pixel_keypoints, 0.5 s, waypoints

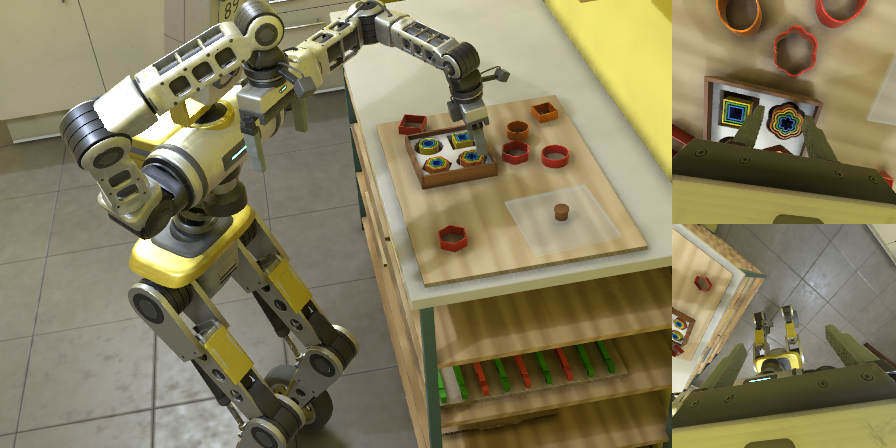R -89 -128 1509, 11 77 62, -52 58 -62, 110. L 307 -179 2053, 25 74 63, 16 60 -78, 53. Base. Camera 1247, -11 -77 -62

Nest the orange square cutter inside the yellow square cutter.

R432282500 L686252547703328547690305545
